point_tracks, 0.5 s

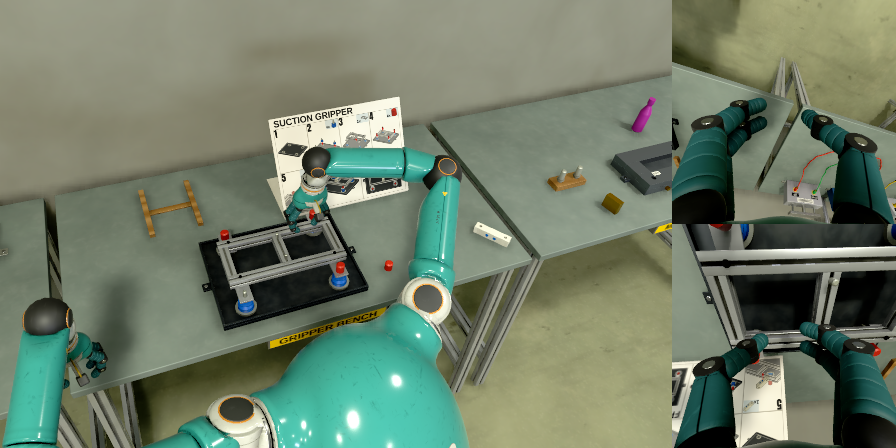R -82 -2 1515, -16 61 78, -91 20 -35, 34, tips 0 -26 145, 12 25 147, -12 25 147. L -508 298 1126, -14 60 79, -79 41 -46, 38, tips 0 28 145, 12 -27 147, -12 -27 147. Base. Camera 1242, 6 -70 -72
0: (309.9, 192.9, 1.422)
1: (313.5, 220.0, 1.525)
2: (294.4, 224.2, 1.506)
3: (0.000, -0.026, 0.145)
4: (0.012, 0.025, 0.147)
5: (-0.012, 0.025, 0.147)
10: (63.3, 348.0, 1.032)
11: (62.7, 382.1, 1.113)
12: (91.9, 366.5, 1.139)
13: (0.000, 0.028, 0.145)
14: (0.012, -0.027, 0.147)
15: (-0.012, -0.027, 0.147)
base: (0.000, 0.000, 0.000)

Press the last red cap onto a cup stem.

0: (362.9, 196.4, 1.427)
1: (364.8, 224.7, 1.527)
2: (347.7, 231.2, 1.505)
5: (-0.012, 0.025, 0.146)
10: (63.4, 348.0, 1.032)
11: (62.7, 382.1, 1.113)
12: (91.9, 366.5, 1.139)
15: (-0.012, -0.027, 0.146)
